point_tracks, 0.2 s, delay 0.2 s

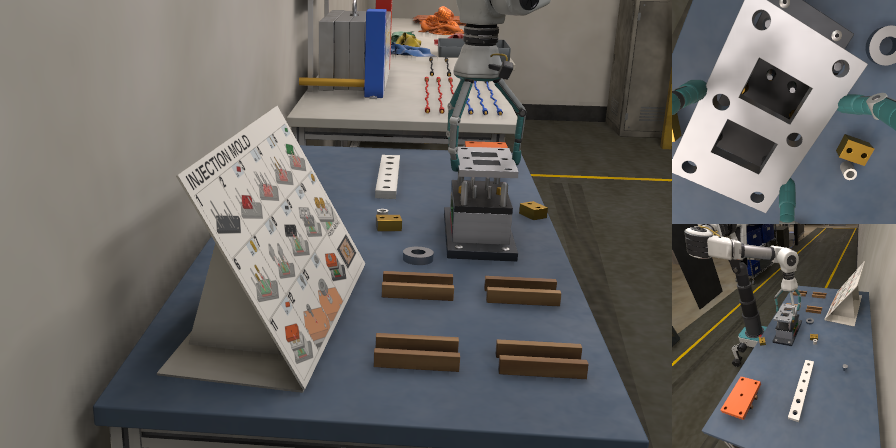R 245 -119 1512, -2 94 33, -99 -5 9, 111, tips 0 -77 198, 46 29 201, -45 30 200. Base. Camera 532, 1 -94 -33
0: (475.9, 90.6, 1.472)
1: (507.8, 158.5, 1.506)
2: (434.6, 155.5, 1.518)
3: (0.000, -0.077, 0.198)
4: (0.046, 0.029, 0.201)
5: (-0.045, 0.030, 0.200)
base: (0.000, 0.000, 0.000)

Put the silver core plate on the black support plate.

0: (473.8, 95.3, 1.474)
1: (501.0, 163.1, 1.508)
2: (436.4, 160.0, 1.518)
3: (0.000, -0.039, 0.199)
4: (0.044, 0.005, 0.199)
5: (-0.040, 0.003, 0.198)
